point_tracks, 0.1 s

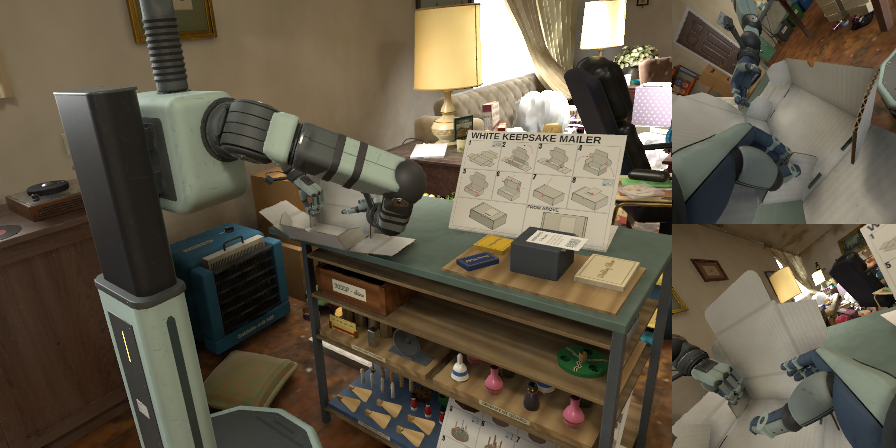R 51 -47 1431, -76 5 65, 61 -32 73, 70, tips 13 -2 104, 17 79 107, 4 81 105, -10 82 102. L -74 -36 1582, 12 91 40, -79 -16 59, 0, tips 13 -33 104, 18 -44 104, 4 -41 105, -10 -38 100. Base. Camera 1283, -9 -93 -35
0: (387.8, 203.4, 1.353)
1: (343.6, 211.2, 1.398)
2: (361.9, 201.8, 1.464)
3: (0.013, -0.002, 0.104)
4: (0.017, 0.079, 0.107)
5: (0.004, 0.081, 0.105)
6: (-0.010, 0.082, 0.102)
10: (306.1, 175.5, 1.534)
11: (309.2, 211.1, 1.588)
12: (314.0, 212.0, 1.577)
13: (0.013, -0.033, 0.104)
14: (0.018, -0.044, 0.104)
15: (0.004, -0.041, 0.105)
16: (-0.010, -0.038, 0.100)
base: (0.000, 0.000, 0.000)

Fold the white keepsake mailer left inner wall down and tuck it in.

0: (388.4, 204.4, 1.355)
1: (344.0, 212.2, 1.400)
2: (362.7, 202.6, 1.467)
3: (0.013, -0.003, 0.104)
4: (0.017, 0.083, 0.105)
10: (306.2, 175.8, 1.535)
11: (309.3, 211.4, 1.589)
12: (314.2, 212.3, 1.577)
13: (0.009, -0.057, 0.092)
14: (0.016, -0.029, 0.097)
15: (0.004, -0.037, 0.103)
16: (-0.009, -0.032, 0.097)
